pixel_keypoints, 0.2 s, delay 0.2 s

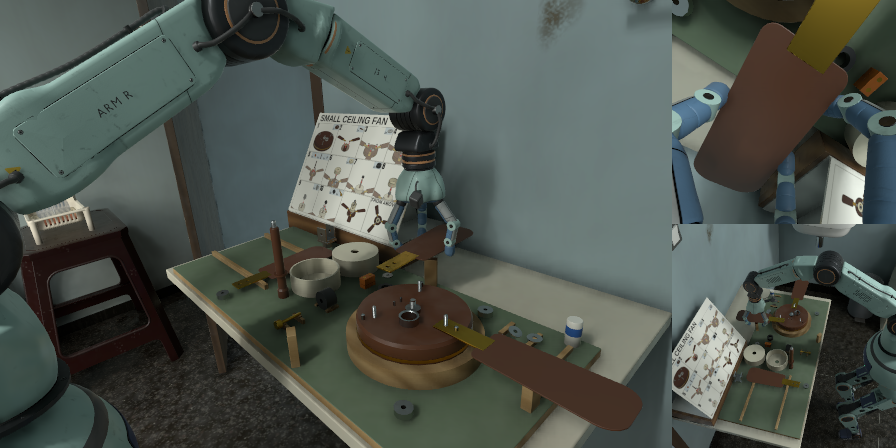R 167 37 810, 10 94 33, -71 -16 68, 80, tips 0 -59 146, 34 23 146, -37 24 146. Base. Camera 1198, -8 -93 -35

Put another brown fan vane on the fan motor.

R580442503606532527562530482t500507500i498496500m502496500
